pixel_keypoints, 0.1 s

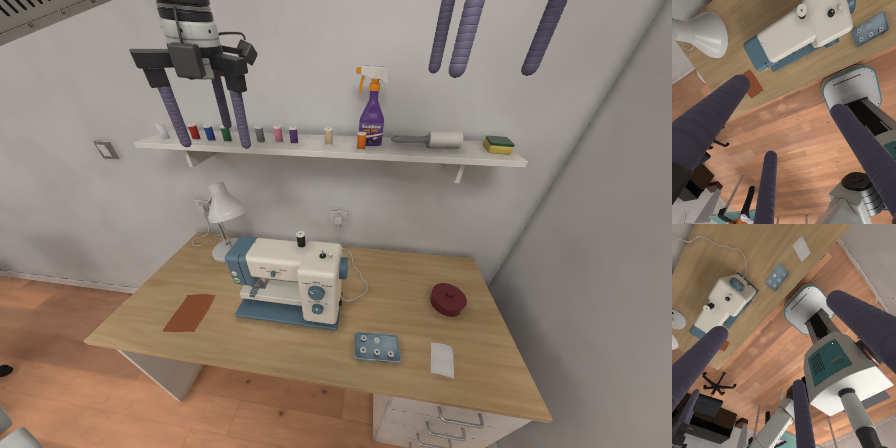R 170 -198 277, 0 81 59, 99 8 -12, 116. L -212 -164 410, -9 71 70, 92 33 -22, 97. Camera 795, 0 -81 -59

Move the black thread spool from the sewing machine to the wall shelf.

R681090499579261500694261500 L377287563417406566376374568
